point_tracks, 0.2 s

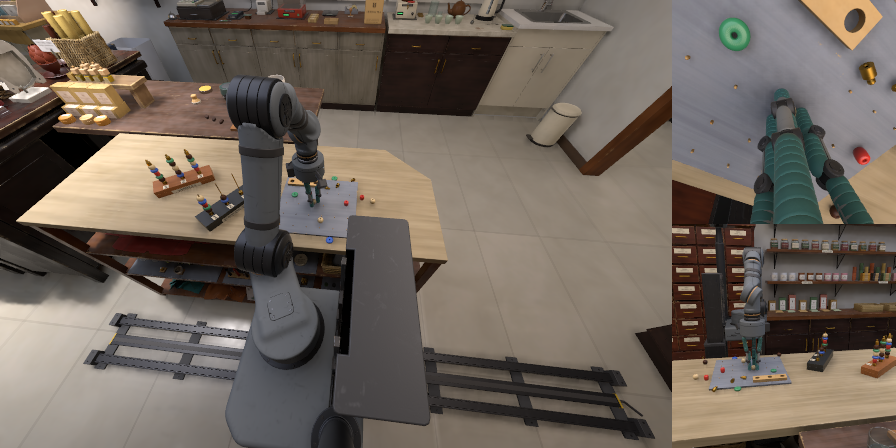R -87 -90 852, 0 58 81, 27 -78 56, 20. Camera 661, 0 -59 -81
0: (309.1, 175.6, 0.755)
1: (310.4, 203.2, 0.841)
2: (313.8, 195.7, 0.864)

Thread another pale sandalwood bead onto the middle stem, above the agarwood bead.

0: (308.5, 173.1, 0.746)
1: (310.3, 200.3, 0.835)
2: (312.9, 194.6, 0.852)
